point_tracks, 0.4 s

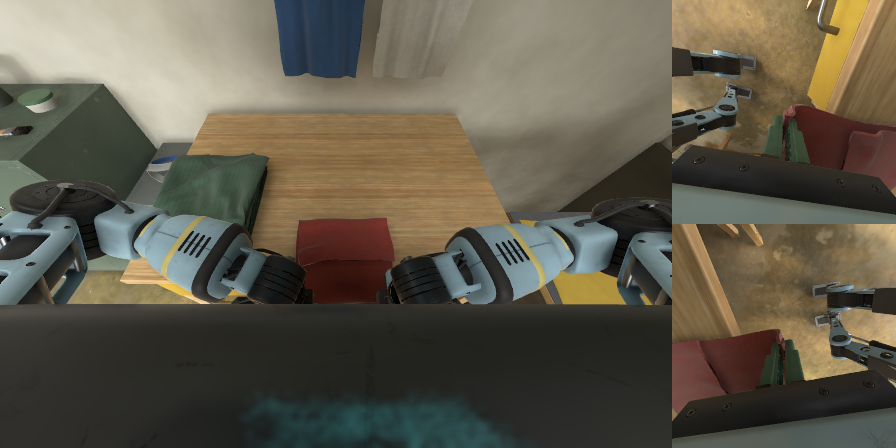R 126 195 521, 0 49 87, 0 87 -49, 5. L -91 194 525, -1 49 87, 0 -87 49, 6. Base. Head 0 57. Camera 1352, 0 -54 -84
0: (403.0, 296.3, 0.417)
1: (388.7, 301.3, 0.527)
2: (390.0, 312.6, 0.515)
10: (287.3, 295.2, 0.420)
11: (296.7, 300.0, 0.531)
12: (295.8, 311.8, 0.519)
base: (0.000, 0.000, 0.000)
head: (0.001, 1.001)

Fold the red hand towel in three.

0: (404.0, 282.3, 0.411)
1: (389.8, 295.1, 0.517)
2: (391.0, 304.1, 0.506)
10: (286.6, 281.9, 0.414)
11: (296.0, 293.2, 0.522)
12: (294.9, 305.4, 0.507)
